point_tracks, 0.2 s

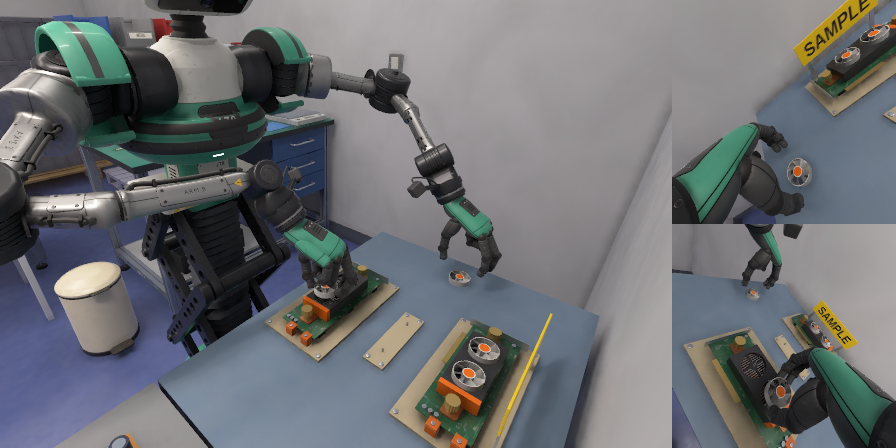R -18 110 643, -1 88 47, 96 14 -23, 38, tips 15 20 124, 23 73 125, 6 72 125, -10 42 58, -22 42 52. L 269 80 748, -1 88 48, -76 -32 57, 69, tips 15 -5 124, 23 -88 125, 6 -89 125, -10 -40 66, -21 -39 59. Base. Camera 471, 1 -88 -47
0: (324.9, 225.6, 0.586)
1: (310.1, 280.7, 0.649)
2: (340.4, 286.3, 0.636)
3: (0.015, 0.020, 0.124)
4: (0.023, 0.073, 0.125)
5: (0.006, 0.072, 0.125)
6: (-0.010, 0.042, 0.058)
7: (-0.022, 0.042, 0.052)
10: (473.1, 210.1, 0.690)
11: (442.3, 253.2, 0.773)
12: (483.0, 269.1, 0.722)
13: (0.015, -0.005, 0.124)
14: (0.023, -0.088, 0.125)
15: (0.006, -0.089, 0.125)
16: (-0.010, -0.040, 0.066)
17: (-0.021, -0.039, 0.059)
base: (0.000, 0.000, 0.000)

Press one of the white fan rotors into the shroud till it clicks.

0: (325.0, 226.3, 0.586)
1: (314.1, 282.0, 0.648)
2: (336.3, 286.1, 0.638)
3: (0.016, 0.027, 0.123)
4: (0.023, 0.068, 0.125)
5: (0.006, 0.069, 0.125)
10: (472.7, 211.9, 0.691)
11: (442.6, 255.0, 0.773)
12: (481.8, 270.4, 0.724)
13: (0.015, -0.007, 0.124)
14: (0.023, -0.086, 0.125)
15: (0.006, -0.088, 0.125)
